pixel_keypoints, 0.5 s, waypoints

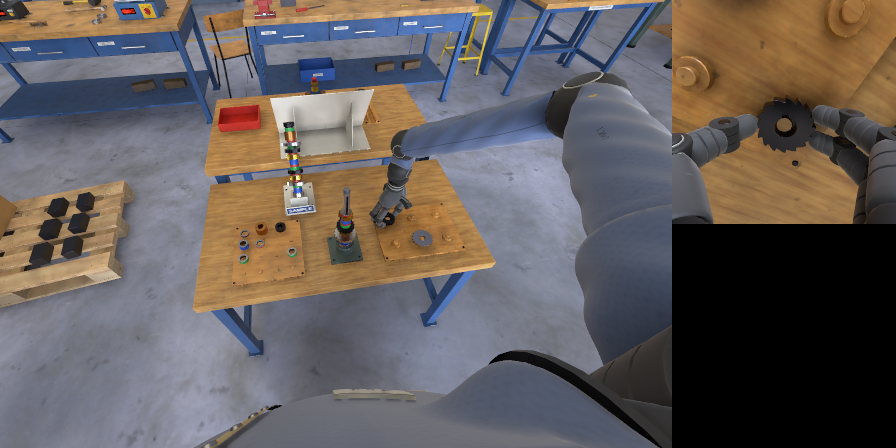R 210 -25 1157, 0 60 80, -83 45 -34, 54, tips 0 -38 169, 15 38 171, -15 38 171. Base. Head -11 52. Camera 930, 0 -61 -80

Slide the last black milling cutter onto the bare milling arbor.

R555459498556484497544493501t500508498i500493498m500493498 B500500500
